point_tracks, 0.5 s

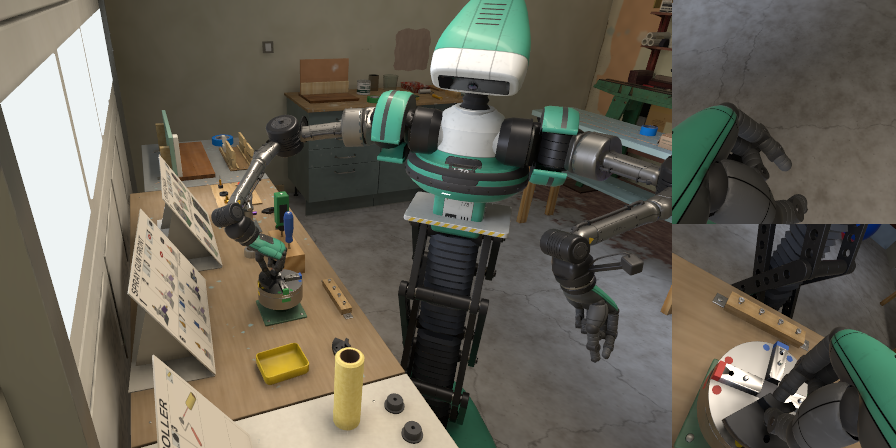R -173 131 1287, -4 86 51, 97 -8 21, 0, tips 16 36 124, 16 56 125, 7 45 62, -10 43 56, -22 42 51. L 486 236 869, -2 100 -3, -80 -4 -59, 13, tips 15 -27 124, 15 -66 125, 7 -44 74, -10 -40 66, -22 -39 60. Base. Camera 832, 3 -89 -45
0: (269.9, 233.7, 1.227)
1: (267.6, 271.6, 1.285)
2: (275.0, 270.8, 1.289)
3: (0.016, 0.036, 0.124)
4: (0.016, 0.056, 0.125)
5: (0.007, 0.045, 0.062)
6: (-0.010, 0.043, 0.056)
7: (-0.022, 0.042, 0.051)
10: (600.2, 286.2, 0.873)
11: (595.5, 352.9, 0.860)
12: (603.9, 350.6, 0.879)
13: (0.015, -0.027, 0.124)
14: (0.015, -0.066, 0.125)
15: (0.007, -0.044, 0.074)
16: (-0.010, -0.040, 0.066)
17: (-0.022, -0.039, 0.060)
base: (0.000, 0.000, 0.000)

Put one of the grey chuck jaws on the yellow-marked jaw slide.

0: (270.0, 233.1, 1.226)
1: (266.6, 271.1, 1.284)
2: (276.2, 270.2, 1.289)
3: (0.016, 0.032, 0.124)
4: (0.016, 0.061, 0.126)
5: (0.006, 0.045, 0.063)
10: (600.0, 286.1, 0.873)
11: (595.3, 352.8, 0.860)
12: (603.7, 350.6, 0.879)
15: (0.006, -0.043, 0.073)
16: (-0.010, -0.040, 0.065)
